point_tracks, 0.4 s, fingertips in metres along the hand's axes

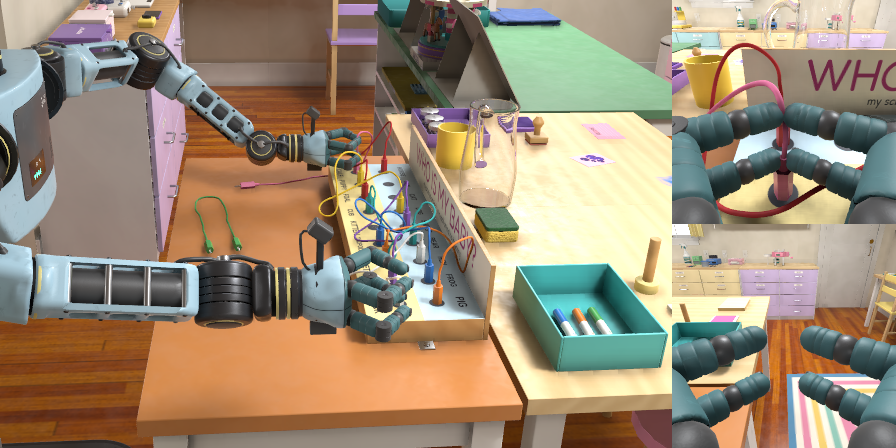R 93 76 960, 100 -2 9, 9 42 -90, 19, tips 19 -18 109, 19 18 109, -19 18 109, -19 -18 109. L 61 -162 1777, 100 -1 10, 9 42 -90, 0, tips 19 7 108, 19 -8 108, -19 -9 109, -19 9 109. Base. Camera 696, 2 -91 -42
0: (311.4, 291.5, 0.949)
1: (412.1, 280.7, 0.977)
2: (418.2, 297.1, 0.942)
3 thumb: (0.019, -0.018, 0.109)
4 index: (0.019, 0.018, 0.109)
5 middle: (-0.019, 0.018, 0.109)
6 ring: (-0.019, -0.018, 0.109)
10: (307.7, 147.4, 1.766)
11: (364.3, 149.0, 1.768)
12: (363.2, 145.8, 1.786)
13 thumb: (0.019, 0.007, 0.108)
14 index: (0.019, -0.008, 0.108)
15 middle: (-0.019, -0.009, 0.109)
16 ring: (-0.019, 0.009, 0.109)
base: (0.000, 0.000, 0.000)

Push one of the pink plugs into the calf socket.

0: (310.9, 291.0, 0.948)
1: (411.7, 280.1, 0.977)
2: (417.6, 296.5, 0.942)
3 thumb: (0.019, -0.018, 0.110)
4 index: (0.019, 0.017, 0.109)
6 ring: (-0.019, -0.019, 0.109)
10: (307.1, 147.8, 1.766)
11: (364.3, 150.9, 1.759)
12: (362.0, 144.3, 1.796)
13 thumb: (0.019, 0.019, 0.109)
14 index: (0.019, -0.018, 0.109)
15 middle: (-0.019, -0.020, 0.109)
16 ring: (-0.019, 0.018, 0.109)
